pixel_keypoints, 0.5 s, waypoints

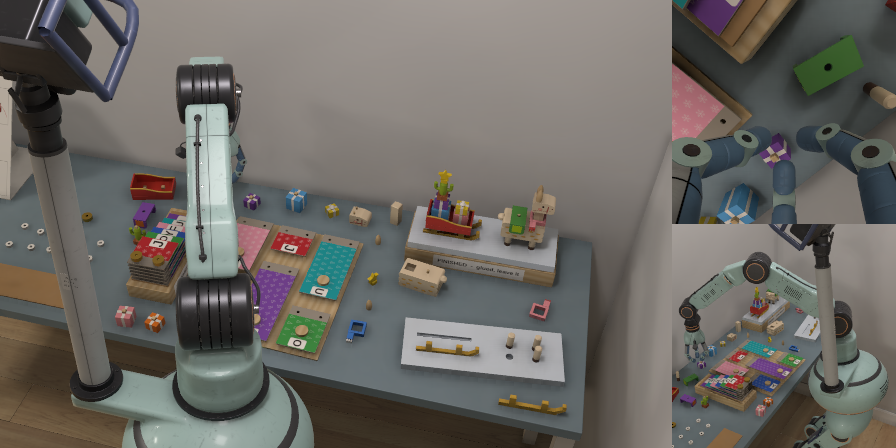R -260 -103 1918, 2 73 68, 5 -68 73, 22, tips 0 -19 146, 17 10 147, -16 10 147. Base. Camera 1354, -1 -72 -70

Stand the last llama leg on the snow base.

R360352535365422533368402535t500500500i500500500m499500500 B500500500
